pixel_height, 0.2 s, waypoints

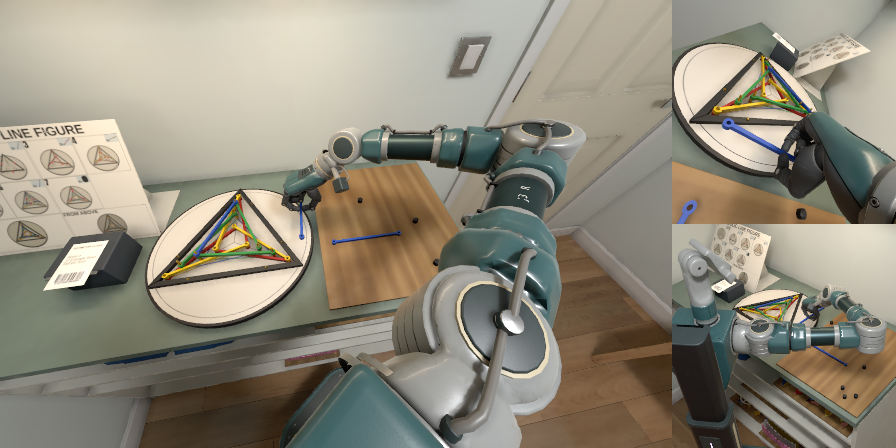R -98 453 409, -11 99 -2, -99 -11 -4, 0, tips 18 37 106, 19 53 108, 7 43 66, -9 40 59, -20 38 54. Base. Head -45 51. Camera 519, 0 78 63, 100 0 0

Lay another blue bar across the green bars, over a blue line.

R287213068500481501500t503516489i504485488m500500500r500500499l501500500 B500500500 E501500
